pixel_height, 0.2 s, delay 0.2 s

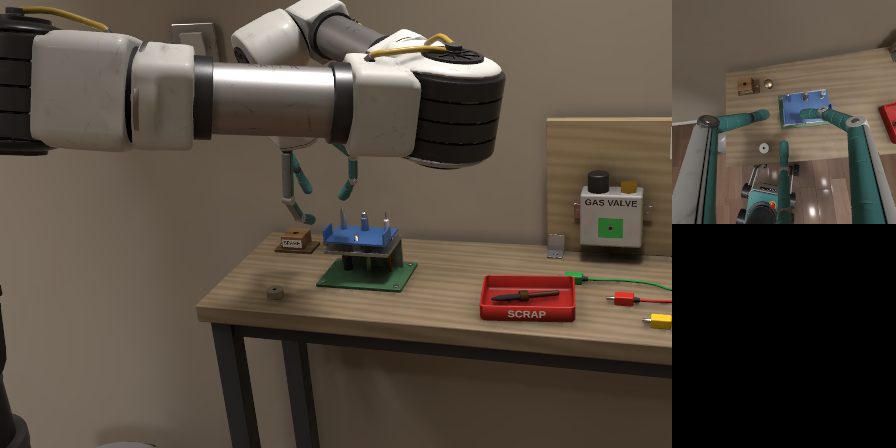R -69 447 1229, 12 88 47, 56 33 -76, 55, tips 0 -32 199, 29 17 199, -31 18 199. Base. Camera 597, -4 37 93, 100 10 0

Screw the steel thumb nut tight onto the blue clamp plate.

R298208141477447487480t500509500i491494500m510494500 B500500500
